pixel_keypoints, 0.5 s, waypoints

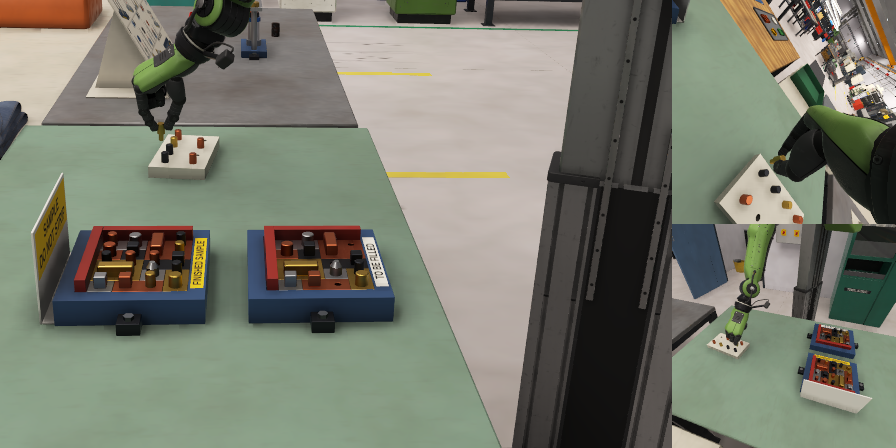R -292 -167 1541, -8 75 66, -98 6 -19, 1, tips 15 34 124, 16 56 126, 7 45 63, -10 43 55. Base. Camera 558, 4 -92 -39

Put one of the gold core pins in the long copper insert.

R341280451339369458329367459t502515495i503486494r500500500 B500500500
